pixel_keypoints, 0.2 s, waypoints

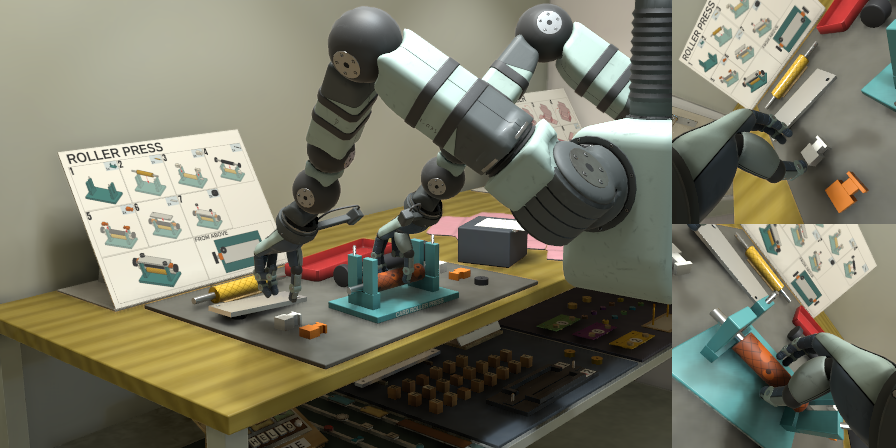R 100 84 1596, 1 98 22, -67 -15 73, 42, tips 13 12 105, 20 66 106, 5 67 106, -8 34 55. L -86 107 1479, 2 98 21, 73 13 -68, 36, tips 13 -15 105, 20 -63 105, 5 -63 105, -8 -34 56. Base. Camera 493, -2 -98 -22

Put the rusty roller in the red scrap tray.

R557472500563577507550572493t500511500i500490500m500490500r500500499 L441489499458604499432594501t500500500i500500500m500500500r500500499 B500500500
